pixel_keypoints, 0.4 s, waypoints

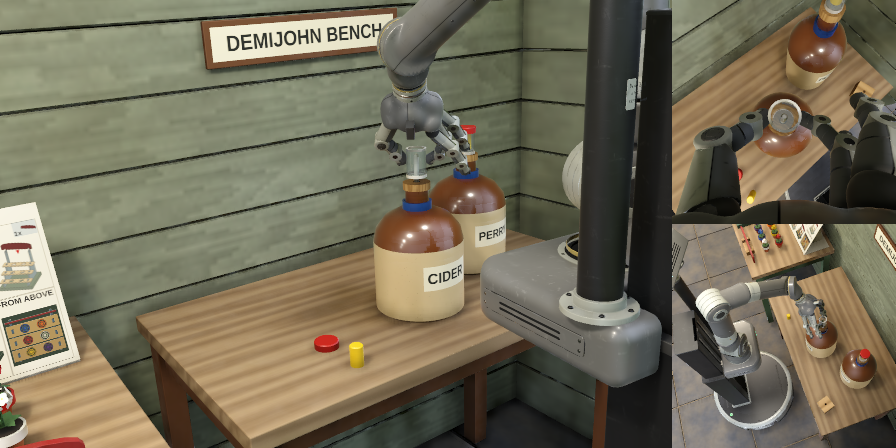R 157 -134 1343, 15 57 81, 98 -1 -18, 32, tips 0 -29 175, 30 94 176, 0 27 177, -30 94 177. Camera 612, -6 -95 -30

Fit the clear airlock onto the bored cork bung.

R574350505569412503587412505t500533485i500500500m500452474r500500500
